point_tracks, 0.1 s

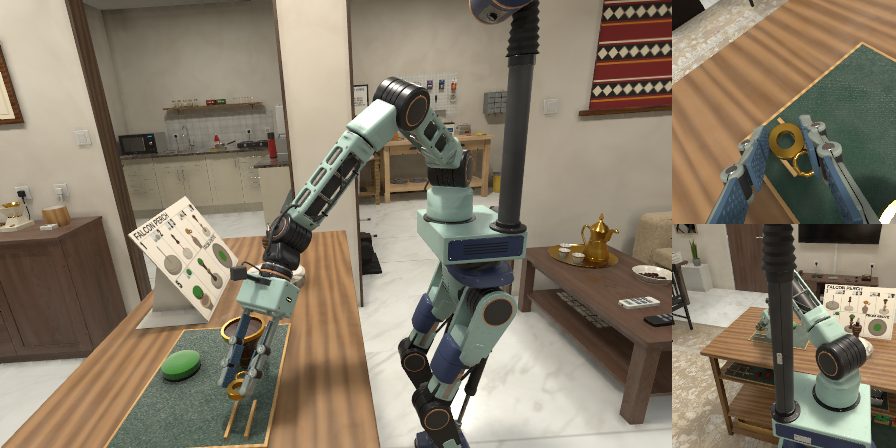R -171 271 640, -28 89 -36, -88 -9 47, 36. Camera 525, -6 -95 -30
0: (261.5, 310.5, 0.683)
1: (249.9, 382.0, 0.627)
2: (225.6, 372.8, 0.653)

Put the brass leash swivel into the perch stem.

0: (260.8, 283.0, 0.702)
1: (248.7, 349.4, 0.648)
2: (229.1, 343.7, 0.668)
